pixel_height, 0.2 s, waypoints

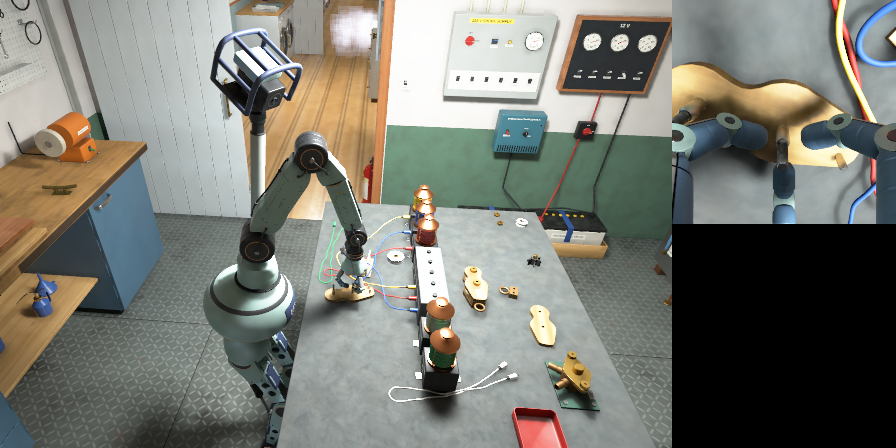R 77 1159 1264, 0 100 0, 100 0 -5, 29, tips 0 -23 132, 20 11 132, -19 11 132. Base. Camera 1196, 1 57 82, 100 -1 0

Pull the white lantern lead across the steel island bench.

R352286038500500500486t500507500i493497500m507496500 B500500500
